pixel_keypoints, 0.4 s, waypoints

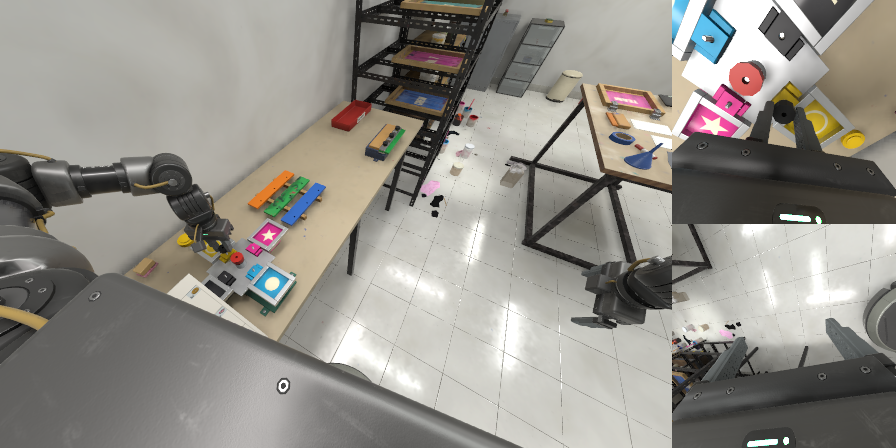R 590 174 531, 24 39 89, -48 84 -25, 110. L -361 75 715, 0 62 78, -100 -2 1, 29. Base. Head 20 52. Camera 728, 0 -62 -78

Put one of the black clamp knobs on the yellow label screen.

R793598500 L371502511384535509390536510 B500500500 E499500
